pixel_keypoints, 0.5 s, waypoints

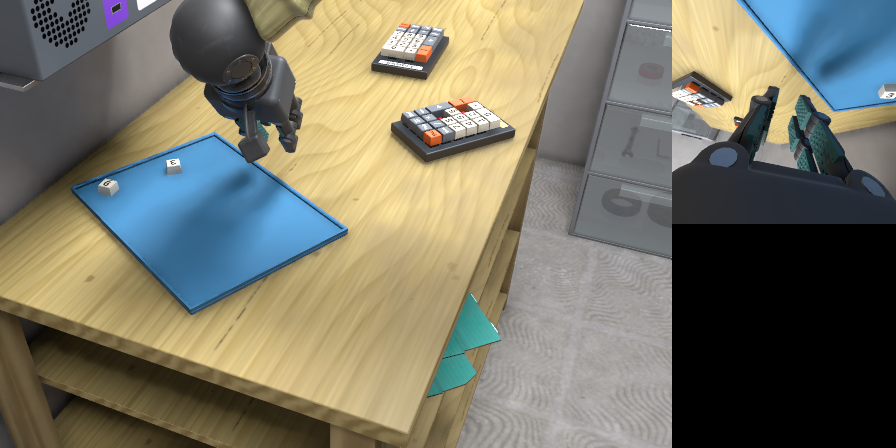R -72 -118 910, 15 23 96, -97 -15 19, 25. Camera 539, 1 -79 -61

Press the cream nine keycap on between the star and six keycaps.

R366313492355360498321378464
